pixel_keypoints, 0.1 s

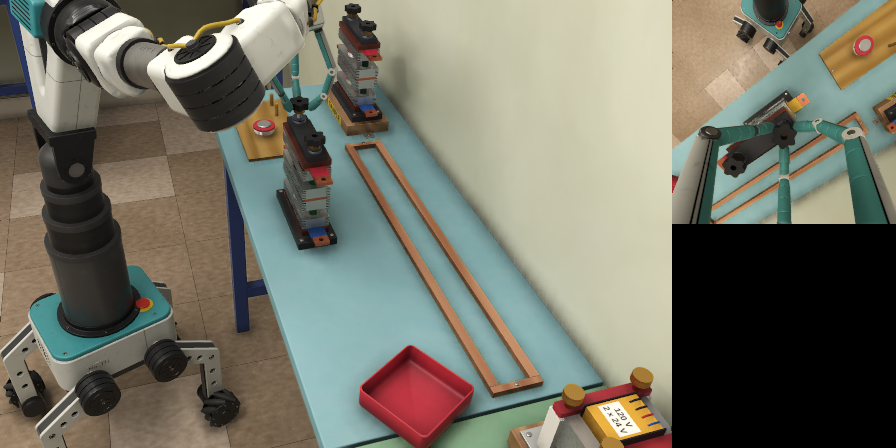R -66 -218 1253, -4 79 62, 76 -38 53, 31, tips 0 -22 199, 19 10 199, -19 11 199. Camera 828, 4 -79 -61

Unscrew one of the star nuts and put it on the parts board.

R462206500453305505471298496t500514496i483488494m517490494
